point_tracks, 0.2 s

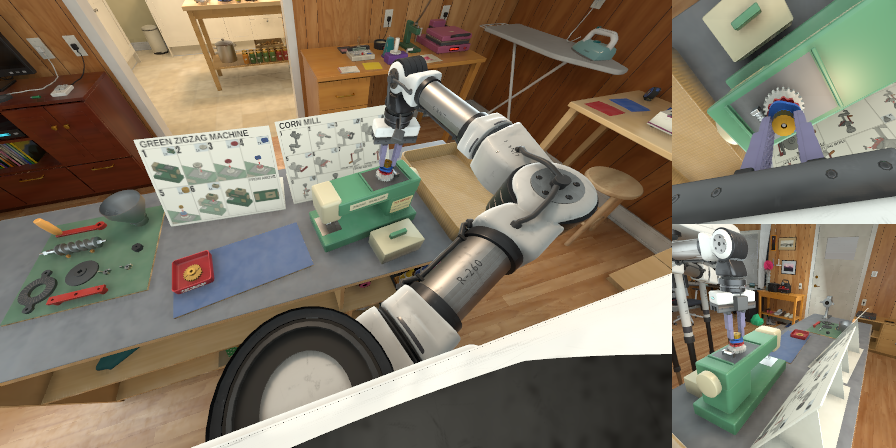R 152 -184 660, 0 60 80, -100 5 -4, 24. Base. Camera 671, 0 -60 -80
0: (395.7, 121.2, 0.564)
1: (394.2, 160.1, 0.661)
2: (379.3, 160.7, 0.659)
base: (0.000, 0.000, 0.000)

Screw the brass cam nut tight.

0: (395.6, 121.1, 0.563)
1: (390.1, 161.2, 0.657)
2: (383.5, 159.5, 0.662)
